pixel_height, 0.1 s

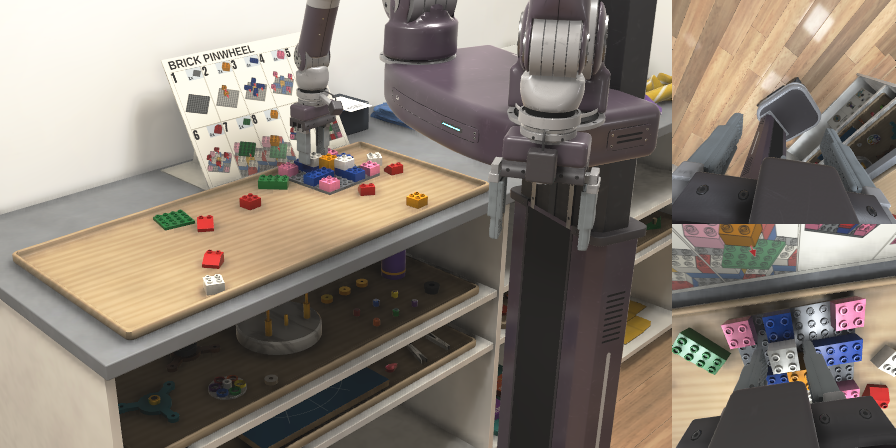R -57 690 1950, -1 100 1, 69 0 72, 44. L 241 462 1022, 0 100 -1, -94 0 34, 94. Base. Camera 742, 0 40 92, 100 1 0

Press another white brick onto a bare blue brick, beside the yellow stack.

R312154052500500500500 L538230281 B500500500
